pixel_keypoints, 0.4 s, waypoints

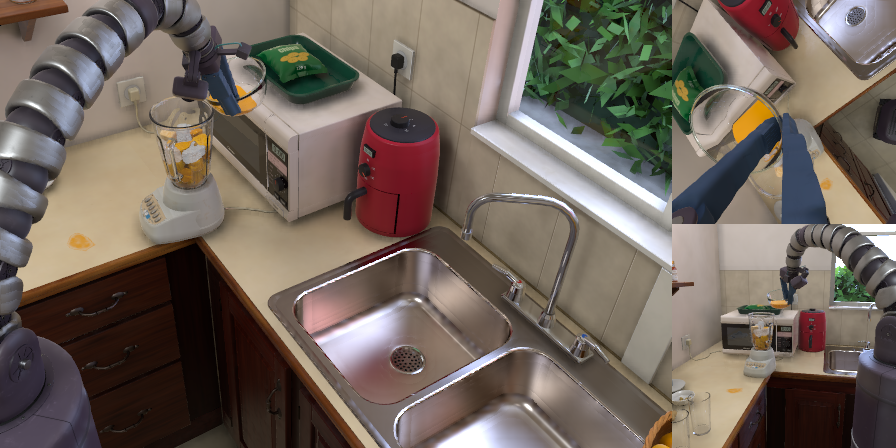R -233 -261 1610, 22 50 84, 2 86 -51, 6. Camera 2133, 4 -77 -63

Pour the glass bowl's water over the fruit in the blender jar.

R368271501392318499392327501
